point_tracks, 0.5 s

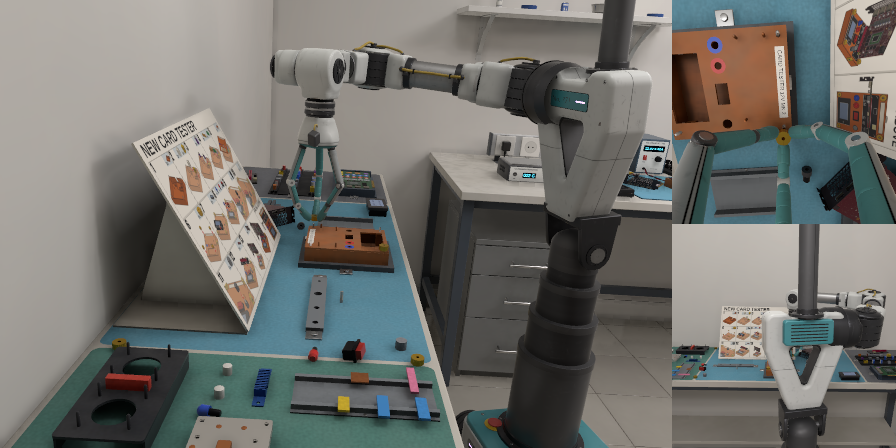R -45 -19 1146, -6 95 29, -82 -21 53, 13, tips 0 -13 199, 11 6 199, -11 6 199. Base. Camera 398, 6 -95 -31
0: (316.4, 156.6, 1.111)
1: (319.9, 215.5, 1.137)
2: (307.2, 212.2, 1.154)
3: (0.000, -0.013, 0.199)
4: (0.011, 0.006, 0.199)
5: (-0.011, 0.006, 0.199)
base: (0.000, 0.000, 0.000)

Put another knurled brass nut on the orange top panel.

0: (315.4, 158.6, 1.104)
1: (316.8, 217.2, 1.133)
2: (308.9, 215.2, 1.144)
3: (0.000, -0.007, 0.197)
4: (0.004, 0.002, 0.196)
5: (-0.004, 0.000, 0.196)
